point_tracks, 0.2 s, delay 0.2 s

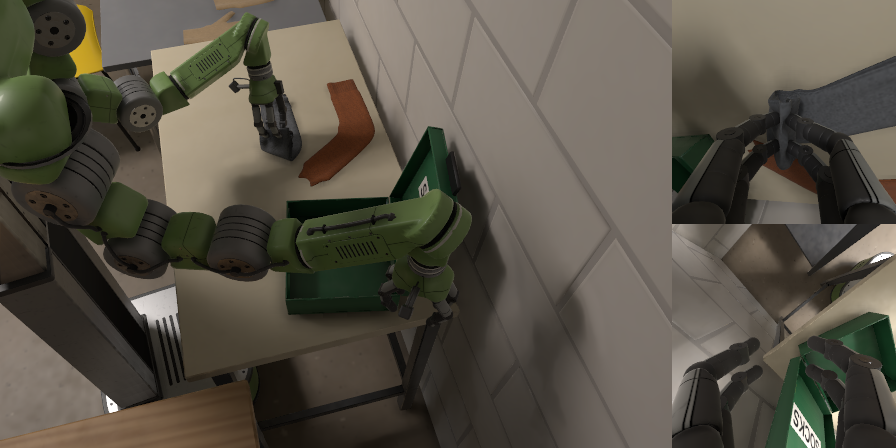R 138 140 968, 1 56 83, -91 -33 23, 52, tips 18 -34 146, 18 34 147, -18 34 146, -18 -34 146. L -160 -242 1436, 14 78 61, 28 -62 73, 4, tips 18 8 147, 18 -11 149, -18 -11 149, -18 8 148. Base. Camera 1119, -1 -56 -83
0: (423.2, 270.0, 0.868)
1: (434.3, 311.3, 0.960)
2: (395.0, 296.0, 0.976)
3: (0.018, -0.034, 0.146)
4: (0.018, 0.034, 0.147)
5: (-0.018, 0.034, 0.146)
6: (-0.018, -0.034, 0.146)
10: (262.9, 86.0, 1.363)
11: (274.7, 126.9, 1.445)
12: (271.4, 131.5, 1.428)
13: (0.018, 0.008, 0.147)
14: (0.018, -0.011, 0.149)
15: (-0.018, -0.011, 0.149)
16: (-0.018, 0.008, 0.148)
base: (0.000, 0.000, 0.000)

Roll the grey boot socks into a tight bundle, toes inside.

0: (423.2, 269.7, 0.869)
1: (434.3, 311.1, 0.960)
2: (395.0, 295.9, 0.977)
6: (-0.018, -0.034, 0.147)
10: (276.7, 82.2, 1.426)
11: (279.2, 127.7, 1.482)
12: (277.9, 129.5, 1.463)
13: (0.019, 0.005, 0.144)
14: (0.018, 0.000, 0.142)
15: (-0.018, 0.000, 0.142)
16: (-0.018, -0.001, 0.142)
